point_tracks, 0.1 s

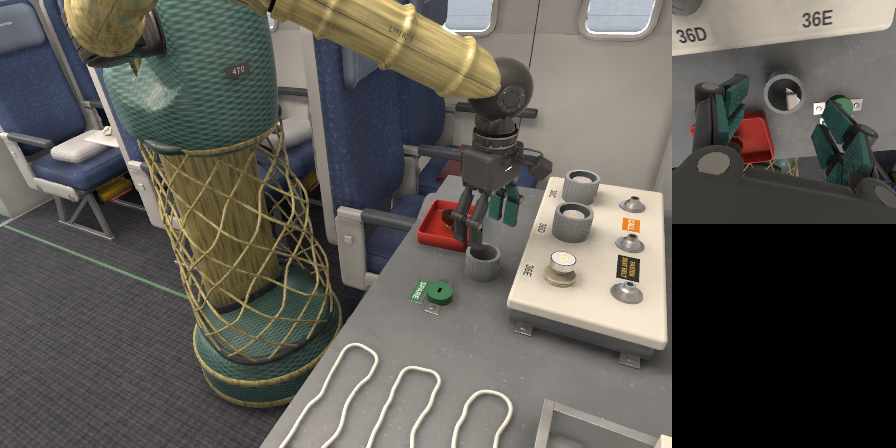R 251 4 758, 10 82 56, -79 41 -46, 80. Camera 553, -10 -82 -56
0: (491.5, 161.1, 0.691)
1: (503.1, 213.6, 0.781)
2: (465.2, 238.2, 0.735)

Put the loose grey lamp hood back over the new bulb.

0: (491.6, 163.5, 0.693)
1: (503.0, 215.5, 0.783)
2: (465.3, 240.2, 0.737)
